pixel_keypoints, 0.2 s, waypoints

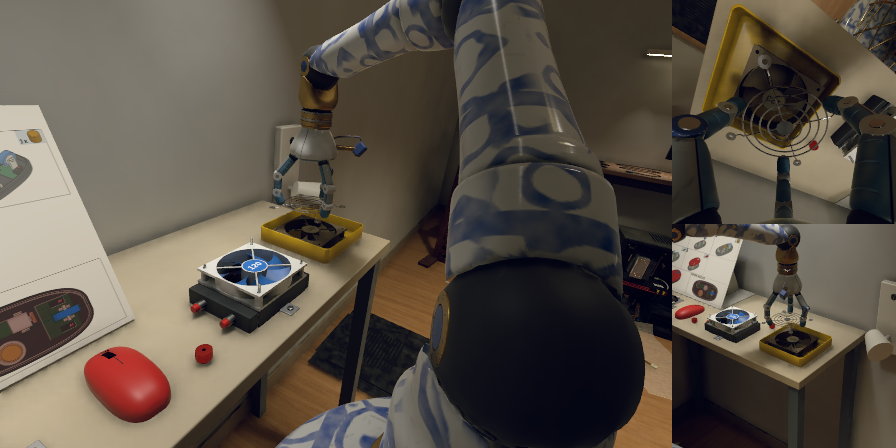R -54 -47 726, -10 91 39, -46 31 -83, 99, tips 0 -56 147, 50 28 146, -51 29 147. Base. Camera 342, 11 -92 -38

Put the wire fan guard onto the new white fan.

R469376436478459435448480445t500503500i493497500m507497500 B500500500
